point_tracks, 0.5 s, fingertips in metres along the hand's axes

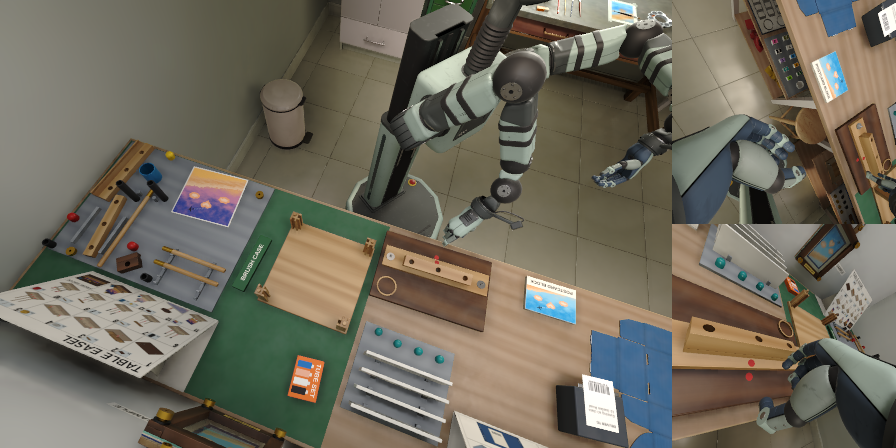R 343 45 934, -3 47 88, -88 41 -25, 29, tips 15 12 98, 13 70 101, 5 36 74, -8 34 55. L 728 -125 875, -94 34 11, -31 -60 -74, 20, tips 12 -23 105, 18 -55 105, 3 -55 105, -10 -56 102. Base. Camera 962, 3 -42 -91
0: (469.5, 218.7, 0.828)
1: (459.3, 234.9, 0.940)
2: (446.2, 242.0, 0.928)
3 thumb: (0.015, 0.012, 0.098)
4 index: (0.013, 0.070, 0.101)
5 middle: (0.005, 0.036, 0.074)
6 ring: (-0.008, 0.034, 0.055)
10: (647.9, 161.5, 0.861)
11: (604.2, 171.9, 0.860)
12: (599.7, 182.2, 0.890)
13 thumb: (0.012, -0.023, 0.105)
14 index: (0.018, -0.055, 0.105)
15 middle: (0.003, -0.055, 0.105)
16 ring: (-0.010, -0.056, 0.102)
base: (0.000, 0.000, 0.000)

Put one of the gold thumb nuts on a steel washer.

0: (469.5, 218.7, 0.828)
1: (466.2, 231.2, 0.946)
2: (439.0, 245.8, 0.921)
3 thumb: (0.013, -0.010, 0.104)
4 index: (0.020, 0.089, 0.104)
5 middle: (0.005, 0.089, 0.105)
10: (647.9, 161.5, 0.862)
11: (604.1, 172.0, 0.861)
12: (599.7, 182.2, 0.889)
14 index: (0.018, -0.056, 0.105)
